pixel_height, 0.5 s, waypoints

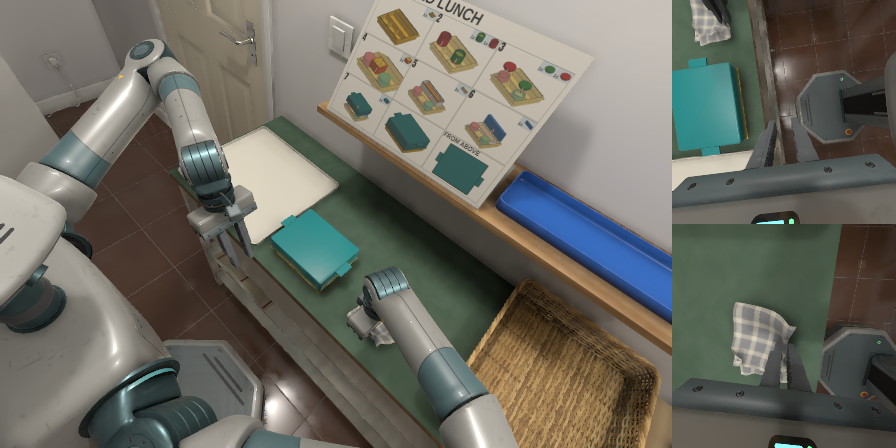R 172 810 283, 6 100 5, -75 8 -66, 10. L -145 694 403, 18 97 -17, -68 0 -73, 28. Base. Camera 825, 9 80 60, 99 -11 0

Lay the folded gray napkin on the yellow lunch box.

R369327017501500499491 L240256131 B500500500
